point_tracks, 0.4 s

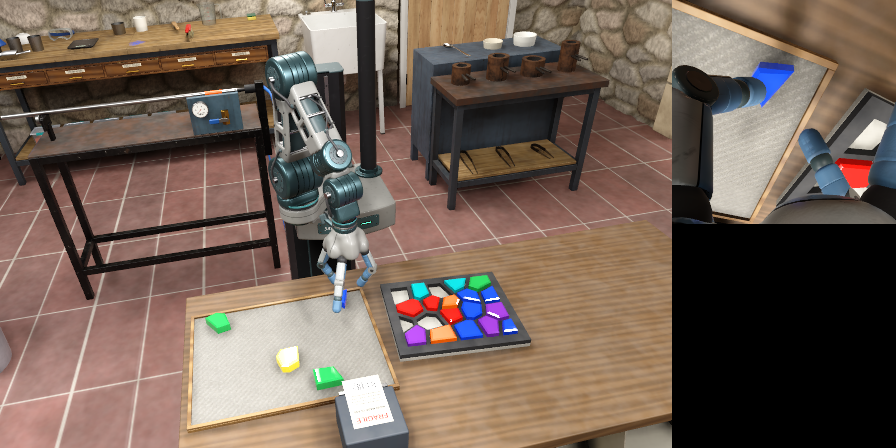R 30 140 1322, 5 83 55, 97 8 -21, 46, tips 0 -33 157, 124 0 138, 0 32 157, -124 0 138. Base. Camera 1729, -5 -83 -55
0: (344.6, 239.8, 1.256)
1: (334.1, 277.2, 1.329)
2: (359.5, 279.8, 1.315)
3: (0.000, -0.033, 0.157)
4: (0.124, 0.000, 0.138)
5: (0.000, 0.032, 0.157)
6: (-0.124, 0.000, 0.138)
base: (0.000, 0.000, 0.000)

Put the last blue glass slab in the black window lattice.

0: (336.3, 247.9, 1.271)
1: (325.9, 285.5, 1.341)
2: (351.5, 286.1, 1.333)
